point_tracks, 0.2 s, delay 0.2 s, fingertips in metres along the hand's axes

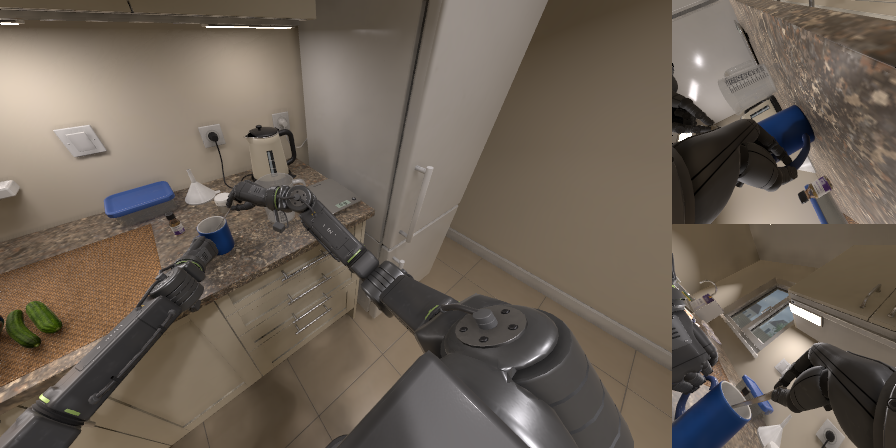R -282 -48 608, -76 33 57, -63 -58 -51, 0, tips 13 35 104, 15 45 106, 5 38 53, -8 36 47, -19 35 43. L -389 73 622, -77 -10 63, -58 53 -62, 0, tips 14 -33 104, 14 -49 105, 6 -38 53, -9 -36 47, -18 -35 42. Camera 518, 0 -76 -65
0: (255.8, 186.7, 0.540)
1: (234.4, 207.5, 0.614)
2: (227.9, 202.9, 0.603)
3 thumb: (0.013, 0.035, 0.104)
4 index: (0.015, 0.045, 0.106)
5 middle: (0.005, 0.038, 0.053)
6 ring: (-0.008, 0.036, 0.047)
7 little: (-0.019, 0.035, 0.043)
10: (213.1, 258.0, 0.546)
11: (191.3, 251.4, 0.616)
12: (198.3, 247.0, 0.628)
13 thumb: (0.014, -0.033, 0.104)
14 index: (0.014, -0.049, 0.105)
15 middle: (0.006, -0.038, 0.053)
16 ring: (-0.009, -0.036, 0.047)
17 little: (-0.018, -0.035, 0.042)

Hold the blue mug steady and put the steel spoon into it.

0: (255.5, 189.0, 0.544)
1: (234.3, 209.3, 0.617)
2: (227.9, 204.8, 0.607)
3 thumb: (0.017, 0.044, 0.101)
4 index: (0.016, 0.033, 0.101)
5 middle: (0.005, 0.037, 0.053)
7 little: (-0.018, 0.035, 0.043)
10: (213.0, 258.1, 0.546)
11: (191.1, 251.6, 0.615)
12: (198.3, 247.1, 0.628)
13 thumb: (0.015, -0.043, 0.101)
14 index: (0.015, -0.037, 0.101)
15 middle: (0.005, -0.038, 0.053)
16 ring: (-0.009, -0.036, 0.046)
